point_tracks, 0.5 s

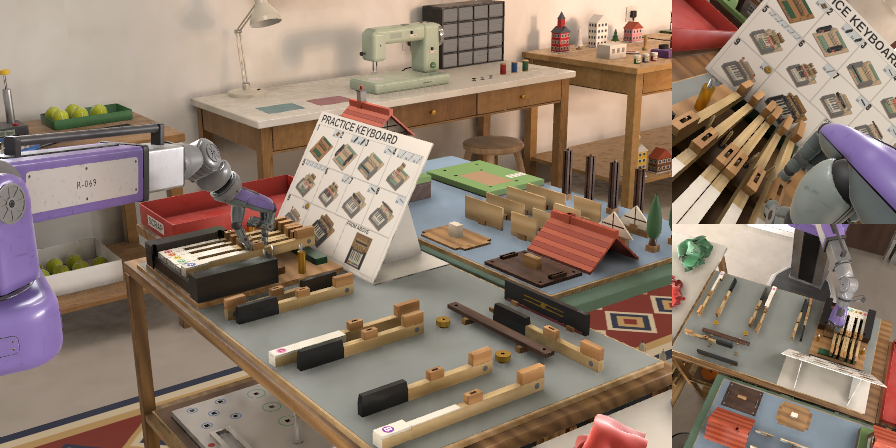R -161 36 1922, 8 94 33, 83 -24 50, 5, tips 15 29 121, 15 65 122, 7 33 70, -8 29 64, -17 31 56. Base. Camera 714, -4 -95 -31
0: (249.9, 184.4, 1.883)
1: (250.7, 242.1, 1.916)
2: (261.6, 239.0, 1.929)
3: (0.015, 0.029, 0.121)
4: (0.015, 0.065, 0.122)
5: (0.007, 0.033, 0.070)
6: (-0.008, 0.029, 0.064)
7: (-0.017, 0.031, 0.056)
base: (0.000, 0.000, 0.000)

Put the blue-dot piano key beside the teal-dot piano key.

0: (250.6, 184.5, 1.883)
1: (252.0, 241.9, 1.918)
2: (260.7, 239.5, 1.927)
3: (0.016, 0.038, 0.119)
4: (0.017, 0.054, 0.120)
5: (0.007, 0.032, 0.071)
6: (-0.009, 0.029, 0.062)
7: (-0.017, 0.031, 0.057)
